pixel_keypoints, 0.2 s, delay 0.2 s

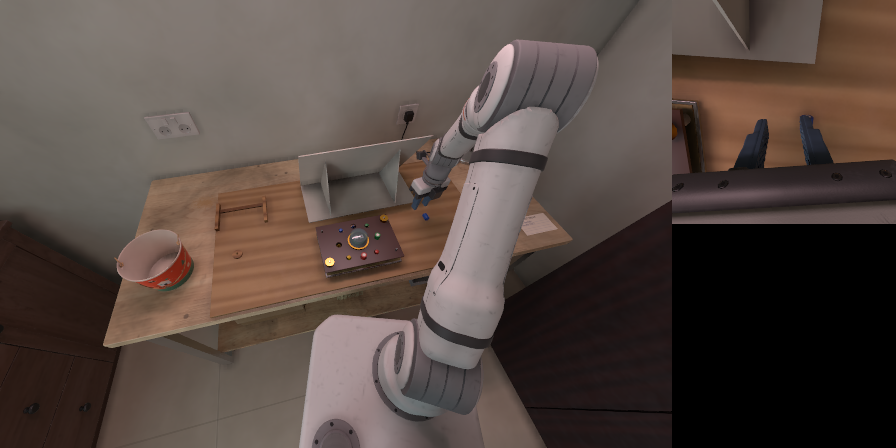R 292 -69 846, -3 55 84, 92 -31 23, 33. Base. Head 5 54. Camera 1543, 0 -59 -81

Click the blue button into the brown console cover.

R604441516585479514598475509 B500500500 E500500
